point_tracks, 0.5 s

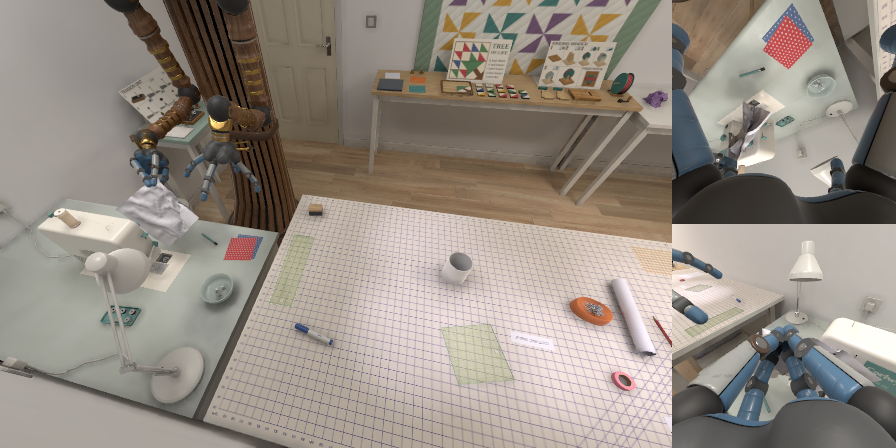R -708 -156 1044, 42 76 -49, -66 63 42, 0, tips 0 -9 183, 12 -1 184, -2 8 183, -14 1 182. L -440 -150 1049, -19 83 52, 98 21 2, 195, tips 0 137 159, 138 0 162, 0 -138 162, -138 0 162. Base. Camera 1811, -4 -65 -76
0: (149.1, 162.3, 1.103)
1: (152.5, 180.9, 1.040)
2: (150.5, 184.5, 1.048)
3: (0.000, -0.009, 0.183)
4: (0.012, -0.001, 0.184)
5: (-0.002, 0.008, 0.183)
6: (-0.014, 0.001, 0.182)
10: (220.5, 154.6, 0.986)
11: (248.7, 190.4, 1.051)
12: (194.0, 178.4, 1.046)
13: (0.000, 0.137, 0.159)
14: (0.138, 0.000, 0.162)
15: (0.000, -0.138, 0.162)
16: (-0.138, 0.000, 0.162)
base: (0.000, 0.000, 0.000)

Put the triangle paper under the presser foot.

0: (158.1, 174.8, 1.180)
1: (162.2, 192.6, 1.117)
2: (160.3, 195.8, 1.126)
3: (0.000, 0.006, 0.175)
4: (-0.011, 0.000, 0.173)
5: (0.000, -0.013, 0.172)
6: (0.005, 0.000, 0.171)
10: (220.5, 154.5, 0.986)
11: (248.7, 190.3, 1.051)
12: (194.0, 178.4, 1.047)
13: (0.000, 0.137, 0.158)
